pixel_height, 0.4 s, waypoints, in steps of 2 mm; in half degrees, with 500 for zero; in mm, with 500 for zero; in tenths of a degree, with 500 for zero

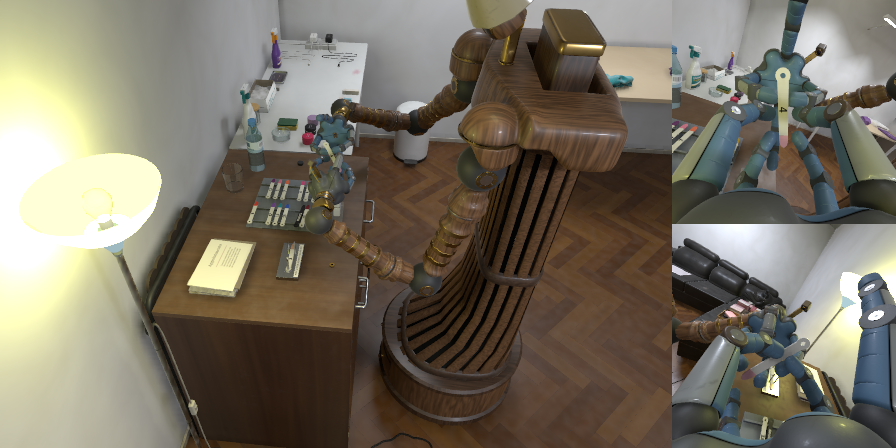R -20 916 1374, -14 0 -99, -96 26 14, 8, tips 0 -13 163, 127 0 172, 0 15 163, -126 0 171. L -3 954 1365, 17 -2 98, 34 -94 -8, 39, tips 0 29 179, 30 0 179, 0 -30 179, -29 0 179. Base. Camera 2062, 0 67 74, 100 0 0

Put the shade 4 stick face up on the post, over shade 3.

R329151573500500500492t500503498i500500500m500497498r500500500 L334162554500500500488t500493500i493500500m500507500r507500500 B500500500
